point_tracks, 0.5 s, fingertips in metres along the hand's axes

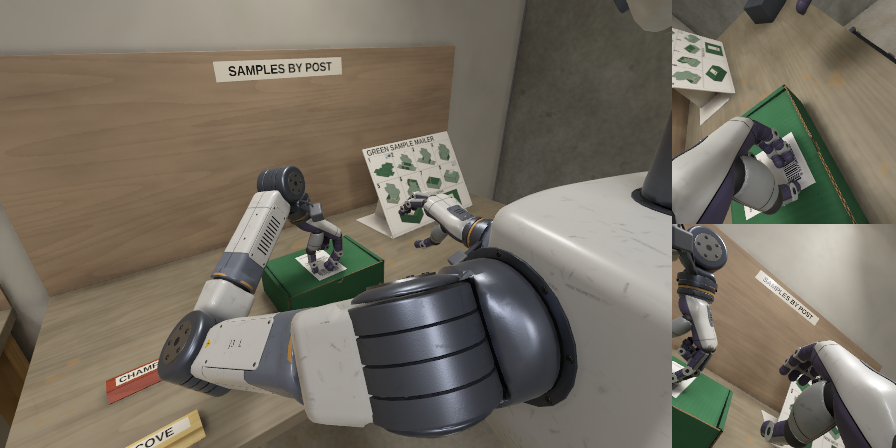R 163 6 706, -40 29 87, -36 -92 14, 60, tips 15 9 125, 21 84 125, 4 84 126, -13 85 122, -28 87 109. L -31 96 760, -9 93 35, -80 14 -58, 22, tips 15 -28 125, 23 -64 124, 6 -65 124, -10 -40 66, -21 -39 60. Base. Camera 508, -5 -90 -43
0: (451.3, 207.1, 0.601)
1: (419.1, 243.1, 0.700)
2: (404.3, 208.4, 0.711)
3 thumb: (0.015, 0.009, 0.125)
4 index: (0.021, 0.084, 0.125)
5 middle: (0.004, 0.084, 0.126)
6 ring: (-0.013, 0.085, 0.122)
7 little: (-0.028, 0.087, 0.109)
10: (325.8, 215.8, 0.718)
11: (313.9, 266.9, 0.748)
12: (329.1, 263.0, 0.772)
13 thumb: (0.015, -0.028, 0.125)
14 index: (0.023, -0.064, 0.124)
15 middle: (0.006, -0.065, 0.124)
16 ring: (-0.010, -0.040, 0.066)
17 little: (-0.021, -0.039, 0.060)
base: (0.000, 0.000, 0.000)

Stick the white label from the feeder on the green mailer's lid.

0: (450.3, 207.1, 0.603)
1: (418.4, 243.1, 0.702)
2: (403.6, 208.6, 0.713)
3 thumb: (0.015, 0.009, 0.124)
7 little: (-0.027, 0.086, 0.109)
10: (322.3, 204.3, 0.702)
11: (300.4, 259.3, 0.716)
12: (334.1, 251.9, 0.769)
13 thumb: (0.015, -0.010, 0.125)
14 index: (0.023, -0.099, 0.124)
15 middle: (0.006, -0.096, 0.125)
17 little: (-0.021, -0.039, 0.059)
